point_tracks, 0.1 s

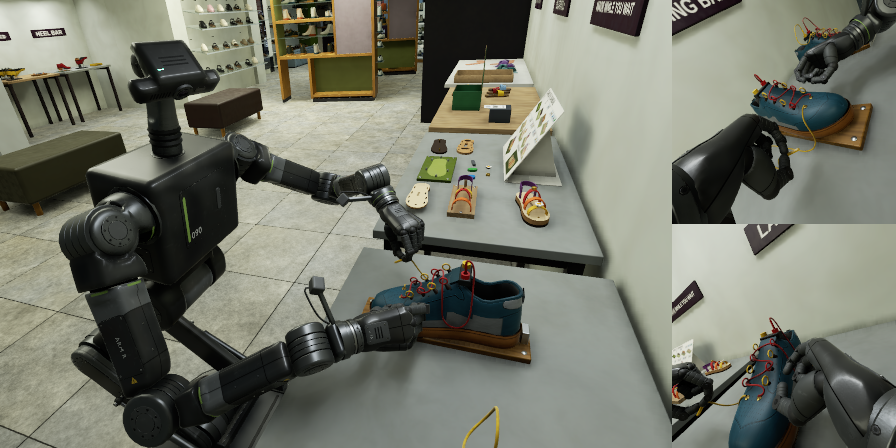R 142 160 772, 53 -9 85, 83 -16 -53, 4, tips 18 33 106, 18 61 108, 6 43 74, -10 40 66, -21 39 59. L 164 88 935, 21 96 19, -43 -8 90, 0, tips 18 -39 106, 21 -52 108, 6 -45 62, -10 -42 56, -22 -42 51. Base. Camera 607, -6 -88 -47
0: (382.0, 324.1, 0.671)
1: (402.6, 305.7, 0.779)
2: (414.3, 305.0, 0.766)
3: (0.018, 0.033, 0.106)
4: (0.018, 0.061, 0.108)
5: (0.006, 0.043, 0.074)
6: (-0.010, 0.040, 0.066)
7: (-0.021, 0.039, 0.059)
10: (395.6, 211.4, 0.912)
11: (402.5, 259.9, 0.944)
12: (407.5, 261.4, 0.926)
13: (0.018, -0.039, 0.106)
14: (0.021, -0.052, 0.108)
15: (0.006, -0.045, 0.062)
16: (-0.010, -0.042, 0.056)
17: (-0.022, -0.042, 0.051)
base: (0.000, 0.000, 0.000)

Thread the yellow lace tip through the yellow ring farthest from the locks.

0: (382.5, 324.0, 0.671)
1: (403.0, 305.6, 0.779)
2: (414.8, 305.0, 0.766)
5: (0.006, 0.044, 0.074)
10: (390.7, 206.6, 0.905)
11: (401.5, 256.0, 0.930)
12: (407.9, 256.0, 0.914)
13: (0.018, -0.046, 0.103)
14: (0.021, -0.046, 0.104)
17: (-0.021, -0.042, 0.050)
